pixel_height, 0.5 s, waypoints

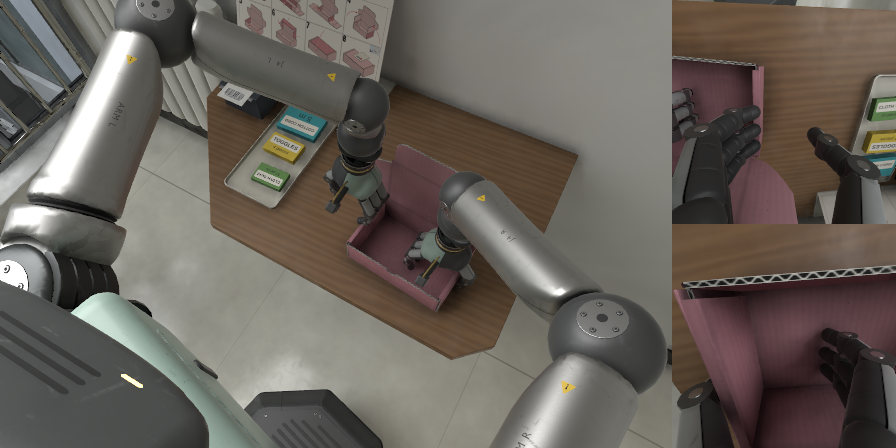R 161 894 359, -2 100 2, -81 -3 58, 82, tips 0 -51 145, 23 50 147, 0 48 147, -23 51 147. L -11 804 474, -8 100 5, -81 -9 57, 54, tips 0 37 145, 23 -35 147, 0 -35 147, -23 -35 147. Base. Camera 913, -5 88 47, 100 6 0

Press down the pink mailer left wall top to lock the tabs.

R437270013498500498499t500503500i500500500m500500500r500497500 L354204097500501500502t500501500i500500500m500498500r500499500 B500500500
